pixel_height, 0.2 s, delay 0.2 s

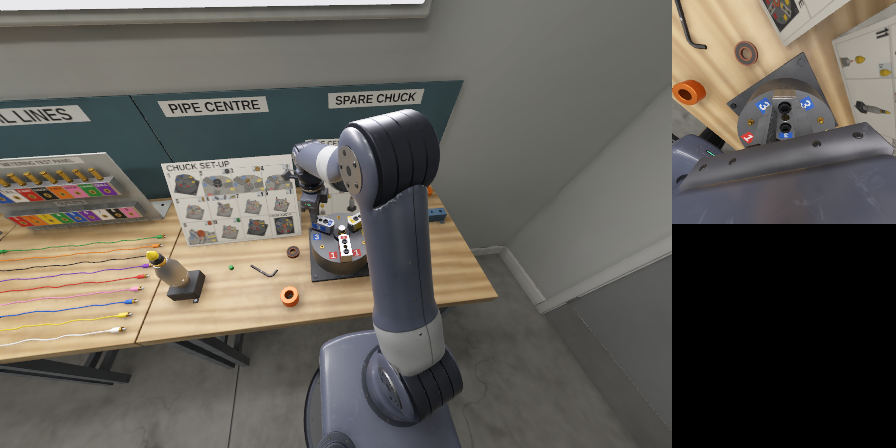R -68 548 492, 0 100 0, 14 0 99, 24. Base. Head -5 50. Camera 699, 0 77 64, 100 0 0

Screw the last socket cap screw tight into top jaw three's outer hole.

R314215152500467500476 B500500500
